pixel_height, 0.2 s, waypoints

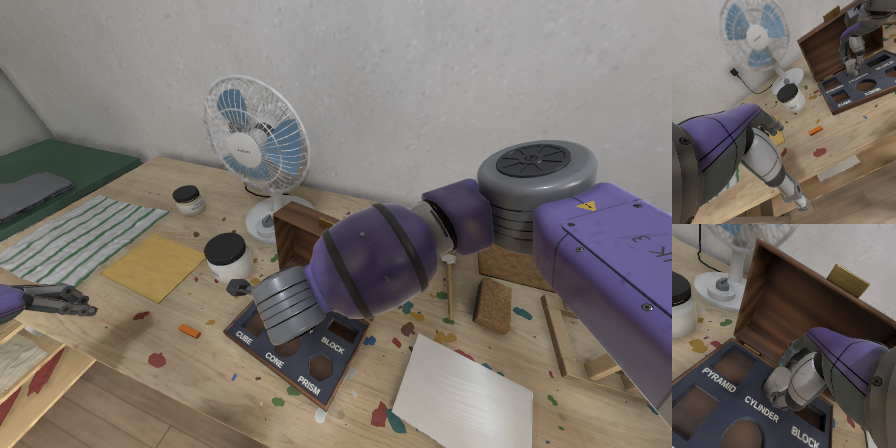R -51 459 264, -13 99 6, 42 0 91, 39, tips 15 20 125, 24 73 126, 6 74 125, -10 40 66. L -389 346 130, 0 100 0, -29 0 -96, 96, tips 15 12 123, 21 -106 124, 4 -106 125, -13 -107 122. Base. Head 0 43. Camera 671, 0 68 73, 100 0 0

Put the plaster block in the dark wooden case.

R309293245500500500499t500500500i500499500m500500500r500500500 L040347325 B500500500
